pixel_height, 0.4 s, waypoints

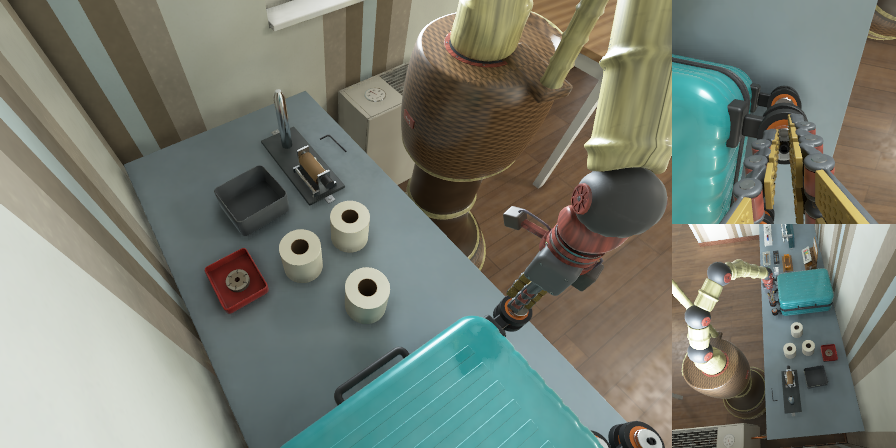R 306 611 254, 0 100 0, 69 0 73, 8. Base. Camera 828, -1 83 56, 100 2 0

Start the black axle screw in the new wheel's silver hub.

R522298216500612500492 B500500500
